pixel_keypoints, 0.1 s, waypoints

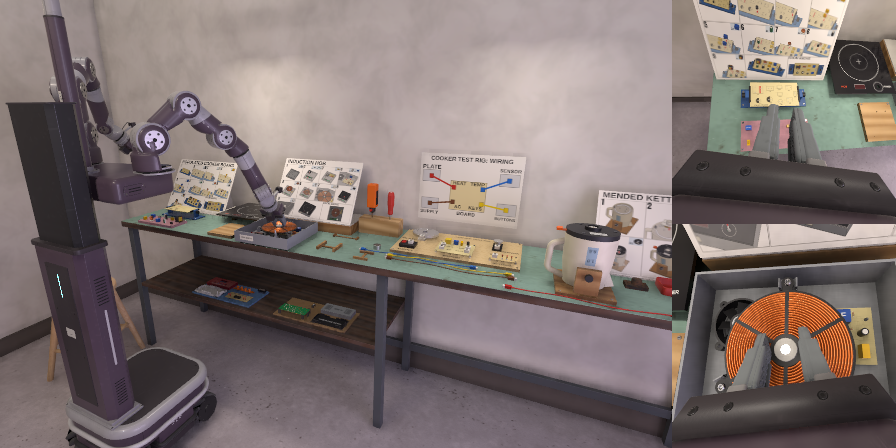R -255 -7 1763, 19 55 82, 96 8 -28, 35. L -910 -318 1878, 44 50 74, 79 17 -59, 16. Base. Camera 575, -1 -96 -29

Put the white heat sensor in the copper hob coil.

R434473500437495500448497500 L291376500315401494307399507 B500501500
